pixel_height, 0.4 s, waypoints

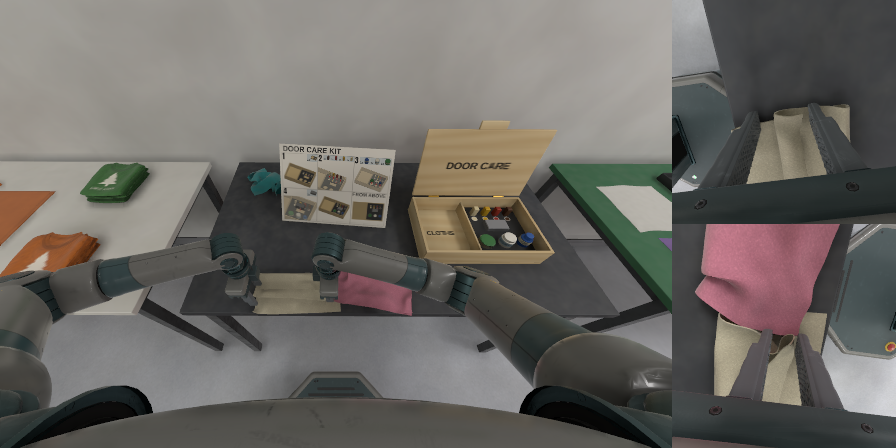R -18 738 295, -1 100 0, -1 0 -100, 27. L -263 755 303, 0 100 0, 0 0 100, 56. Base. Head 0 52. Camera 772, 0 79 61, 100 0 0

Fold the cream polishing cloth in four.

R329292033501500500494 L254293018500500501494 B500500500 E501500
